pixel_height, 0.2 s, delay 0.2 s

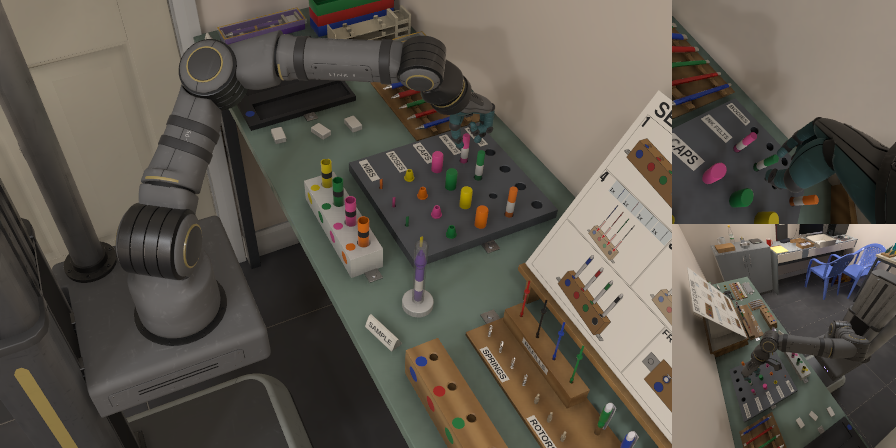R 192 783 936, -1 100 0, 92 1 39, 12, tips 13 23 105, 13 57 106, 5 37 62. Base. Camera 872, -3 72 69, 100 4 0

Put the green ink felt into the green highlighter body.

R481151059500500499500t500500500i500500500m500500500 B500500500
